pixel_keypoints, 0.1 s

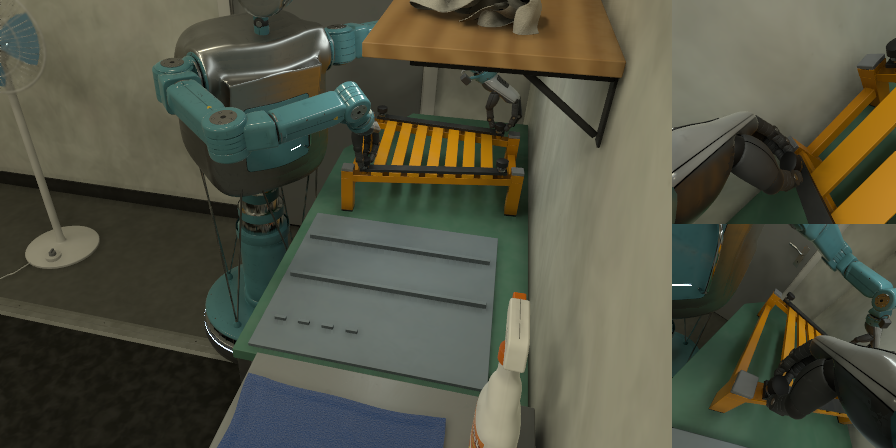R 73 -162 1477, 1 82 57, 49 -49 72, 25, tips 15 26 124, 24 66 125, 6 66 125. L 458 -277 1636, 1 82 57, -96 -16 25, 24, tips 16 -26 125, 24 -65 126, 6 -65 126. Base. Camera 852, -1 -82 -57

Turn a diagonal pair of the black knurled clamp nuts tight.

R529336500523404506532399494t502518495i498492498m500492497 L669289500658348501666353499t502475492i498512496m499511495 B500500500
